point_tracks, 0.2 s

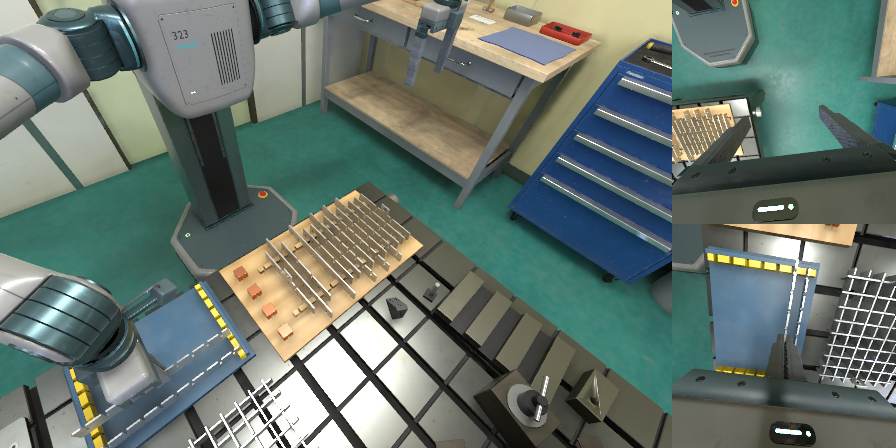R -301 259 510, -8 63 78, 65 62 -43, 3. L 248 -419 835, -8 63 77, 72 -50 48, 128. Base. Camera 662, 8 -63 -77
0: (125.7, 354.8, 0.417)
1: (155.7, 369.3, 0.515)
2: (161.0, 380.5, 0.505)
10: (438.8, 23.8, 0.743)
11: (438.6, 66.4, 0.871)
12: (407.9, 80.2, 0.800)
base: (0.000, 0.000, 0.000)

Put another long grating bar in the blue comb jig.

0: (126.1, 355.5, 0.420)
1: (156.6, 370.6, 0.517)
2: (161.3, 380.3, 0.508)
10: (438.7, 23.7, 0.743)
11: (438.6, 66.3, 0.871)
12: (407.8, 80.1, 0.800)
